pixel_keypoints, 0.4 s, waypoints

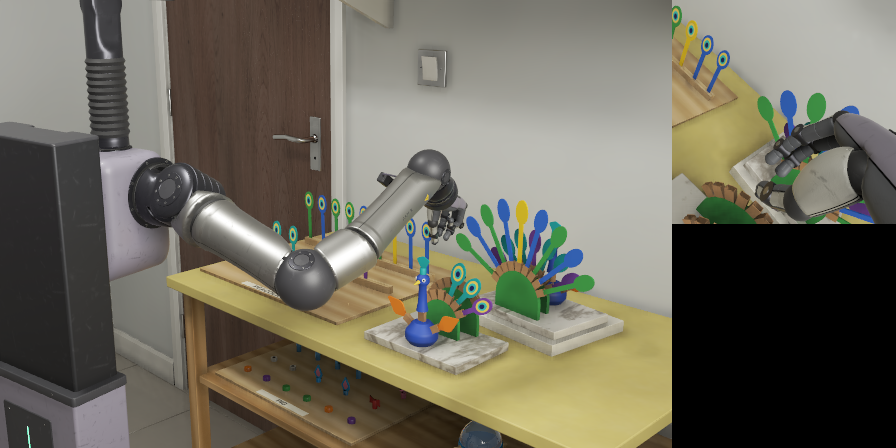R 187 21 1610, -8 84 53, 63 -37 69, 14, tips 12 26 104, 20 53 105, 5 52 106, -8 34 55. Base. Camera 660, -1 -96 -27

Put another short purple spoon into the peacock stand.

R558420614549508599560502598t500500500i500500500m500500500r500500500 B500500500
